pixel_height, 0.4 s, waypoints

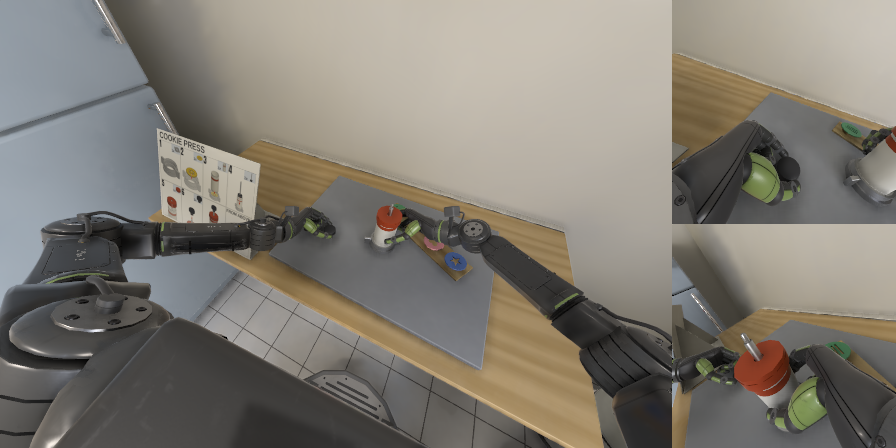R 146 511 410, -84 53 -7, -8 1 100, 51, tips 15 13 124, 24 79 125, 7 80 125, -10 43 56, -22 42 51. L -24 543 449, 79 61 3, 4 0 -100, 23, tips 15 -18 125, 16 -67 126, 6 -44 75, -10 -41 65, -21 -39 60. Base. Camera 587, 0 76 65, 100 0 0

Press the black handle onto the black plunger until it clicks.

R385230076500500500485t503538489i498481496m499483496r500500500l501499501 L327225051500500500482t503463488i506535484m500500497r500500497l501500497 B500500500
